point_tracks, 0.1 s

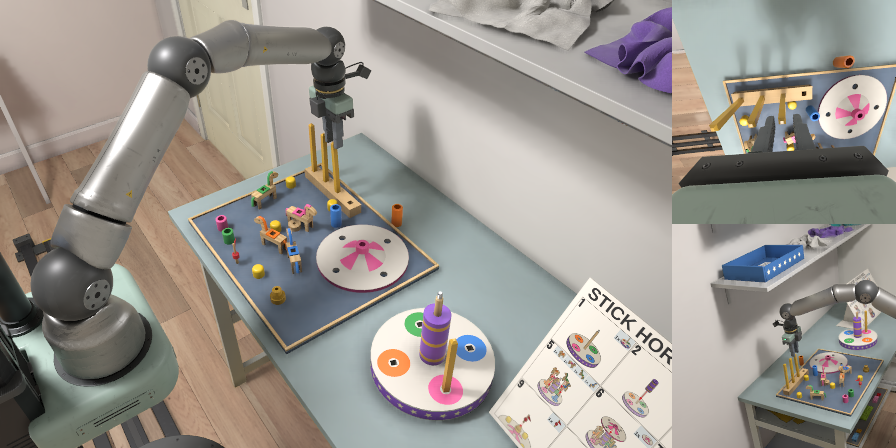R -5 -195 1338, 7 78 63, 56 49 -67, 26. Camera 1708, -3 -75 -67
0: (329.2, 91.0, 1.263)
1: (327.5, 134.9, 1.353)
2: (338.5, 142.7, 1.323)

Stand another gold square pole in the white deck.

0: (329.6, 100.8, 1.279)
1: (327.9, 143.5, 1.369)
2: (338.8, 151.4, 1.339)
